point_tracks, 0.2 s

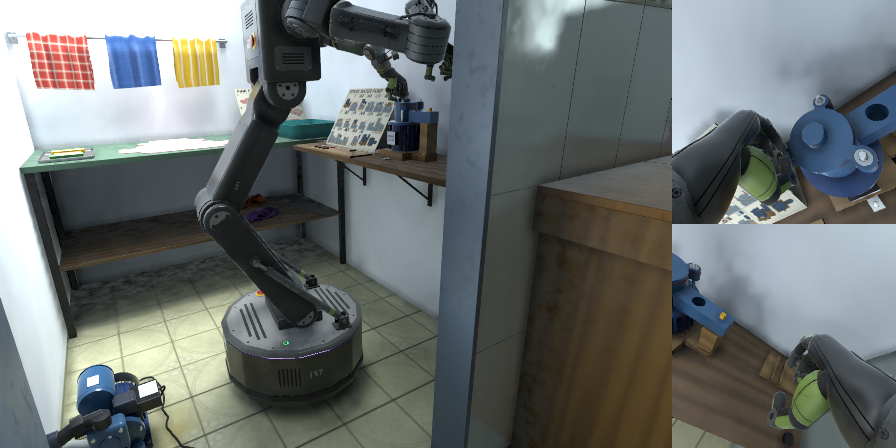R 322 -439 1257, 4 95 32, 87 -19 46, 23, tips 17 21 106, 17 73 107, 6 44 74, -10 40 66, -21 39 60. L 242 -478 1601, 2 95 32, -85 19 -49, 0, tips 19 -36 105, 18 -58 107, 7 -43 68, -9 -40 61, -21 -39 55. Base. Camera 1027, -3 -95 -32
0: (440.5, 39.4, 1.219)
1: (433.5, 81.8, 1.247)
2: (443.8, 81.4, 1.267)
3: (0.017, 0.021, 0.106)
4: (0.017, 0.073, 0.107)
5: (0.006, 0.044, 0.074)
6: (-0.010, 0.040, 0.066)
7: (-0.021, 0.039, 0.060)
10: (397.0, 69.7, 1.562)
11: (394.1, 102.2, 1.596)
12: (398.1, 102.0, 1.606)
13: (0.019, -0.036, 0.105)
14: (0.018, -0.058, 0.107)
15: (0.007, -0.043, 0.068)
16: (-0.009, -0.040, 0.061)
17: (-0.021, -0.039, 0.055)
base: (0.000, 0.000, 0.000)

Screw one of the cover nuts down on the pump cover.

0: (440.5, 39.5, 1.219)
1: (433.4, 81.8, 1.247)
2: (443.9, 81.4, 1.267)
3: (0.017, 0.020, 0.106)
4: (0.017, 0.074, 0.108)
10: (396.8, 69.7, 1.565)
11: (393.8, 102.1, 1.603)
12: (398.7, 101.9, 1.605)
13: (0.018, -0.041, 0.103)
14: (0.020, -0.052, 0.104)
15: (0.006, -0.043, 0.066)
16: (-0.010, -0.040, 0.058)
17: (-0.021, -0.040, 0.054)
